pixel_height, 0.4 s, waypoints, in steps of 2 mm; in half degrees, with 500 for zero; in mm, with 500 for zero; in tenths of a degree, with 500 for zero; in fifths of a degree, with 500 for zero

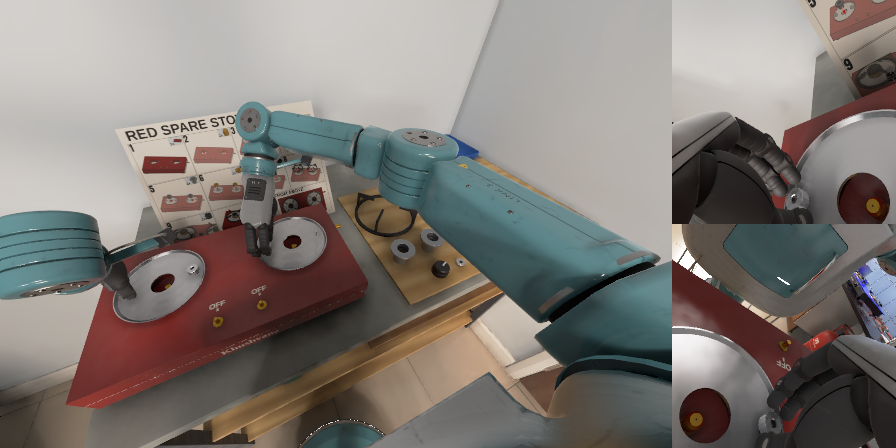R -144 357 293, -9 99 -7, -5 -8 -100, 22, tips 15 29 125, 24 65 125, 6 65 125. L -372 357 193, -12 99 -2, 84 9 -53, 22, tips 15 -29 124, 24 -66 125, 6 -65 125. Base. Head -23 46. Camera 1276, 0 72 70, 100 0 0

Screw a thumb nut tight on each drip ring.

R265243458500500500491t500503499i500493500m500498500 L122287458500500500489t499498500i500507500m500509500 B500500500 E501500
